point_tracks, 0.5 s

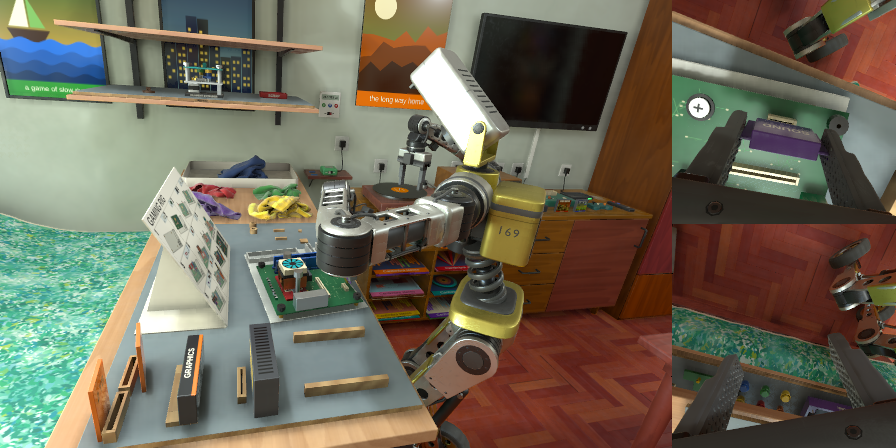R 266 -142 1382, -8 93 37, 69 32 -66, 69. L 27 116 989, 13 89 44, 37 37 -85, 59. Base. Camera 558, 8 -93 -36
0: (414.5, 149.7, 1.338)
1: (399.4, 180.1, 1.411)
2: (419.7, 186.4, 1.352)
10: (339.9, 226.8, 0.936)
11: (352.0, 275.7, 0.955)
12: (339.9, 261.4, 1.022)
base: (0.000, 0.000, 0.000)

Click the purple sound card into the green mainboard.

0: (414.5, 149.7, 1.338)
1: (399.4, 180.1, 1.411)
2: (419.8, 186.4, 1.353)
10: (340.1, 228.0, 0.937)
11: (350.8, 276.1, 0.960)
12: (340.3, 263.5, 1.018)
